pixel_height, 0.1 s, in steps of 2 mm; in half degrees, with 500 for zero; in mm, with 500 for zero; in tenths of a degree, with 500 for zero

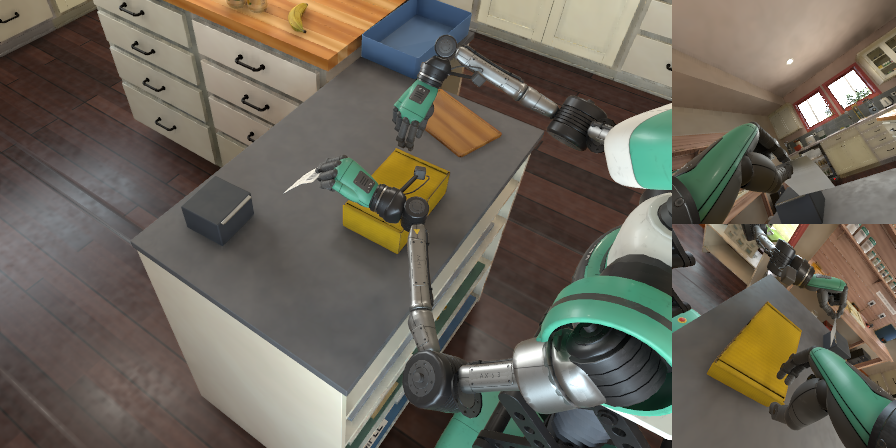R 183 888 1028, -3 100 5, -62 2 -79, 33, tips 15 23 125, 24 71 126, 6 70 125, -10 40 66, -21 39 60. L -33 834 855, -73 49 47, 49 86 -14, 0, tips 16 -43 123, 18 -53 125, 6 -45 63, -10 -43 56, -22 -42 51. Base. Camera 1871, 0 76 65, 100 0 0

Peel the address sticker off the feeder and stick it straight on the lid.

R412138492500500500501t500500500i500500500m500500500r500500500l500500500 L340169519501501500501t503486494i502518491m500500500r500500500l501500500 B500500500
